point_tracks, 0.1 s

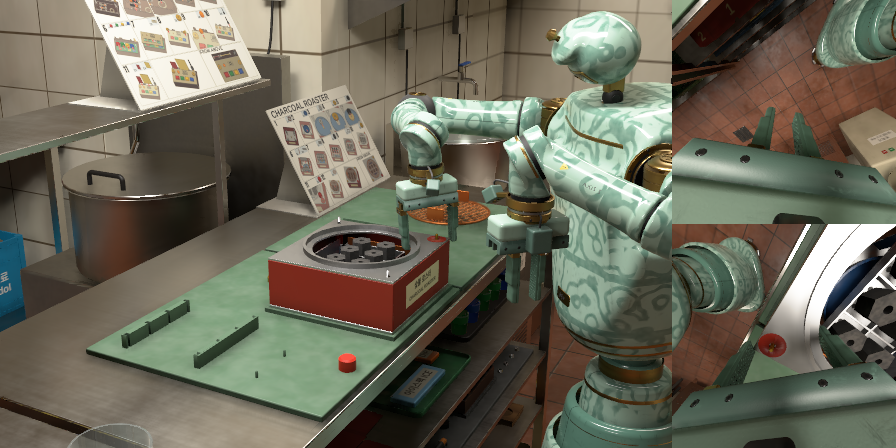R 183 29 1747, 8 94 34, -96 17 -24, 88. L 282 103 1333, 1 95 32, 96 -9 25, 25. Base. Camera 1567, -1 -95 -32
0: (425.3, 179.6, 1.706)
1: (453.5, 232.9, 1.760)
2: (402.5, 242.5, 1.734)
10: (527.9, 215.4, 1.295)
11: (536.7, 289.7, 1.339)
12: (509.2, 293.1, 1.327)
base: (0.000, 0.000, 0.000)

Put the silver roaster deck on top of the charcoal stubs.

0: (425.1, 179.3, 1.705)
1: (458.5, 231.7, 1.762)
2: (397.0, 243.3, 1.731)
10: (528.4, 215.3, 1.295)
11: (537.1, 289.6, 1.339)
12: (509.6, 293.0, 1.327)
